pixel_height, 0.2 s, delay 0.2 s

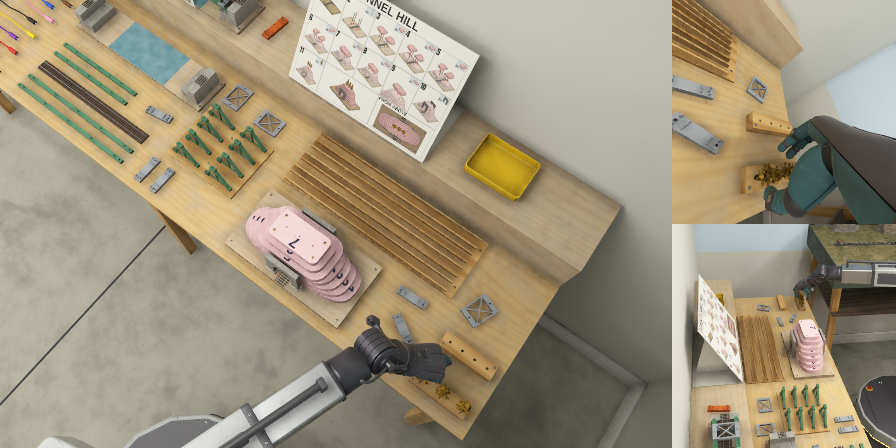R 196 1312 160, 6 97 -23, 97 0 23, 49, tips 15 15 122, 24 79 123, 6 79 123, -9 31 79, -18 32 70. Base. Camera 1386, 0 93 36, 100 0 0

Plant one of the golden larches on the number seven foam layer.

R422367073500500500497t500502500i500499500m500500500r500500498l500500500 B500500500
